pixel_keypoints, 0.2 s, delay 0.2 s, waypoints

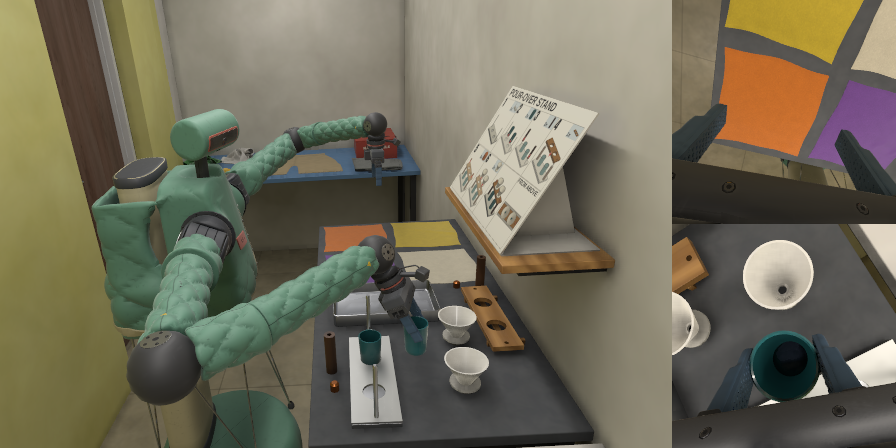R 193 244 1132, 50 84 20, -28 38 -88, 56. L 158 -178 1884, 5 92 38, 6 37 -93, 110. Base. Camera 1626, -6 -93 -38

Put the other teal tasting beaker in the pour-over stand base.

R531615468559666467553692470 L539385500542438500537423500 B500500500
